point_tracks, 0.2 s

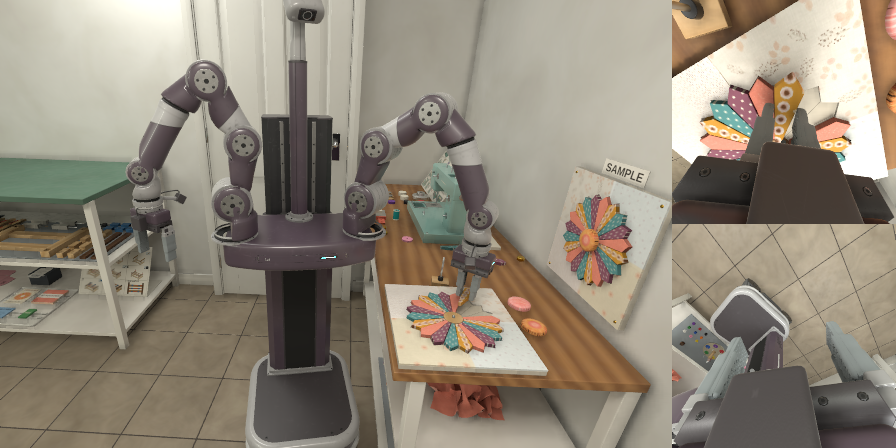R -487 75 955, -3 93 38, -90 -19 39, 94. L 350 184 943, -3 92 39, 78 26 -56, 24. Base. Camera 576, 3 -92 -38
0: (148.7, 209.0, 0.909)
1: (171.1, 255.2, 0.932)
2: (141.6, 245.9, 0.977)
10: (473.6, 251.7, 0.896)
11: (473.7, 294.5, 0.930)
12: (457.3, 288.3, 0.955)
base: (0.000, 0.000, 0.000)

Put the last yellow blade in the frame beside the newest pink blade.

0: (148.7, 208.9, 0.910)
1: (171.1, 255.2, 0.933)
2: (141.7, 245.9, 0.977)
10: (472.7, 253.7, 0.896)
11: (471.6, 296.1, 0.931)
12: (457.4, 290.8, 0.953)
